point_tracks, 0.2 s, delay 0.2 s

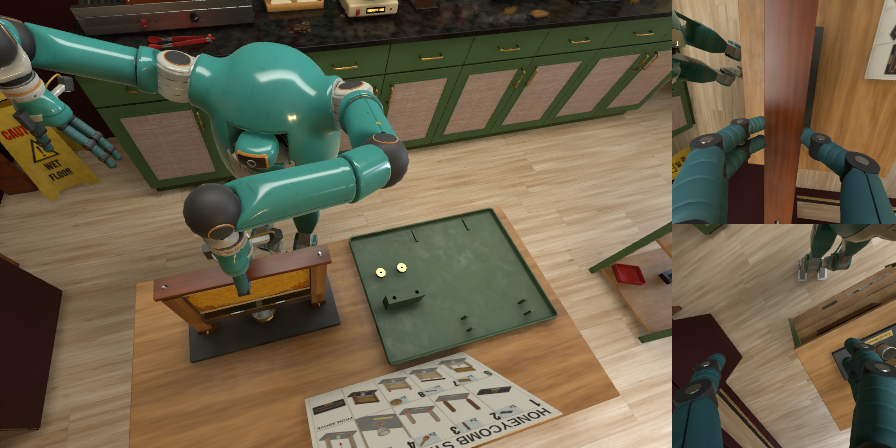R -542 -151 688, -5 52 85, 98 18 -5, 126, tips 0 -75 146, 12 74 147, -12 74 147. L -178 91 630, -8 46 89, 26 87 -42, 33, tips 0 25 145, 12 -26 147, -12 -26 146. Base. Camera 1742, 6 -53 -85
0: (37.4, 104.0, 0.586)
1: (46.0, 145.4, 0.692)
2: (111.2, 157.4, 0.684)
3: (0.000, -0.075, 0.146)
4: (0.012, 0.074, 0.147)
5: (-0.012, 0.074, 0.147)
10: (230.3, 245.2, 0.524)
11: (244.7, 282.8, 0.619)
12: (240.9, 257.2, 0.641)
13: (0.000, 0.025, 0.145)
14: (0.012, -0.026, 0.147)
15: (-0.012, -0.026, 0.146)
base: (0.000, 0.000, 0.000)

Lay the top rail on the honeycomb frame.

0: (42.0, 105.2, 0.589)
1: (49.9, 147.7, 0.693)
2: (114.6, 156.7, 0.690)
3: (0.000, -0.067, 0.146)
4: (0.012, 0.066, 0.147)
5: (-0.012, 0.066, 0.147)
10: (230.5, 245.8, 0.525)
11: (244.3, 279.5, 0.624)
12: (241.6, 261.1, 0.640)
13: (0.000, 0.008, 0.139)
14: (0.012, -0.012, 0.143)
15: (-0.012, -0.012, 0.142)
